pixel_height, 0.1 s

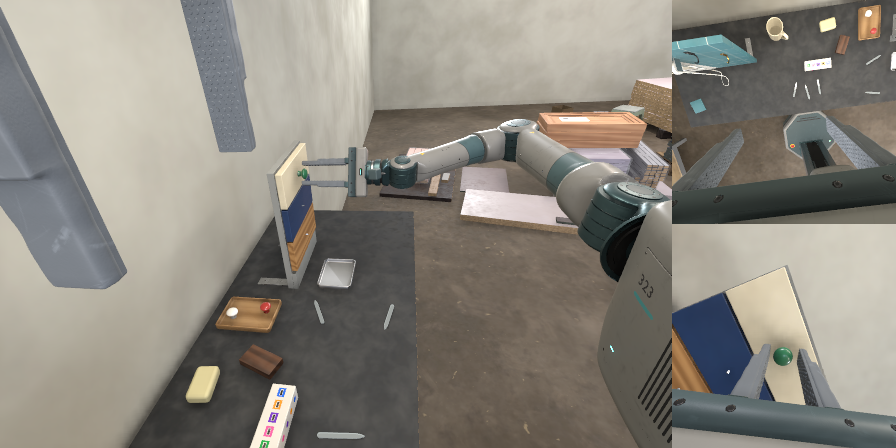R -110 378 916, -99 0 17, 8 -87 48, 42. L -86 66 171, 0 100 0, 16 0 99, 128. Base. Camera 691, -4 51 86, 100 8 0

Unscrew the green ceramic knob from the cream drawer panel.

R306173311432500512502 L181173625500500500500 B500500500
